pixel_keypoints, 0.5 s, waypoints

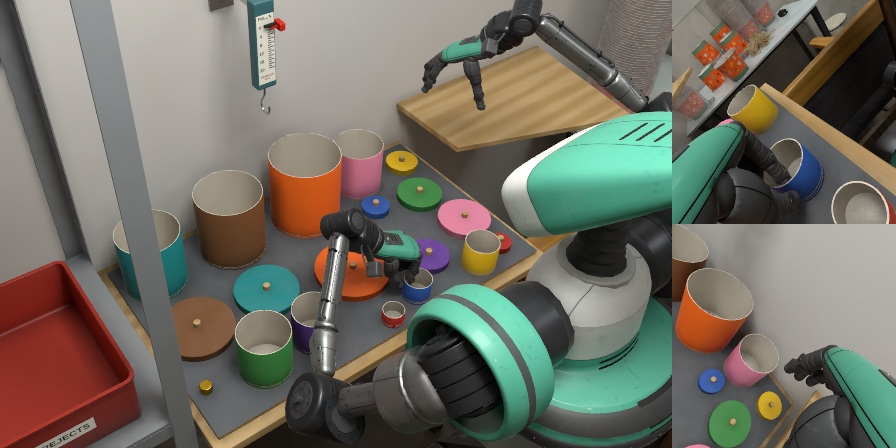R 230 -253 1430, -2 73 68, -84 -38 39, 96, tips 15 -12 123, 21 106 124, 4 106 125, -13 107 122, -28 104 102. L 134 115 1439, 10 70 71, -94 31 -17, 0, tips 15 -39 125, 16 -54 126, 6 -45 63, -10 -43 55, -22 -41 51. Base. Camera 1111, 3 -73 -68

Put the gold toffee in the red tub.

R624224500t500500500i500500500m500500500r500500500l500500500 L564523500560588499573582501t500510500i499489500m500503508r500502505l500502505 B500500500
